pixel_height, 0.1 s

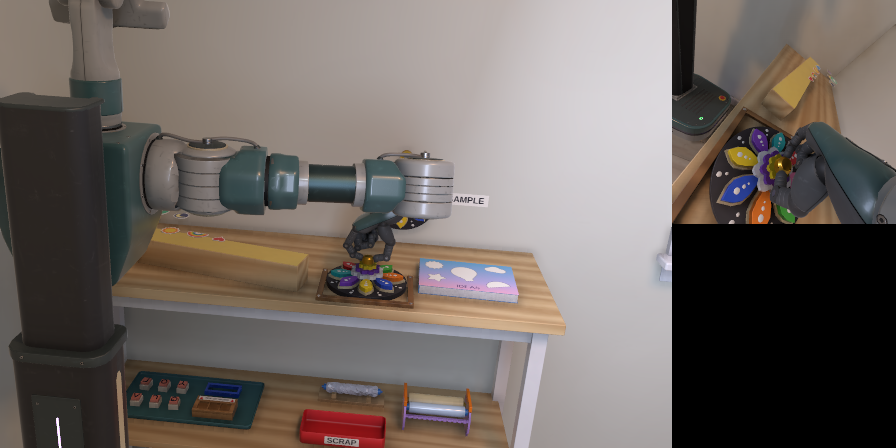R 99 586 1369, 0 100 0, -98 0 21, 11, tips 18 29 106, 18 64 108, 6 45 63, -10 42 56, -22 41 51. Base. Camera 639, 2 34 94, 100 -5 0

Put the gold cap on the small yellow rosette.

R367261052500500500489t499503499i501493498m500500499r500500500l500500500
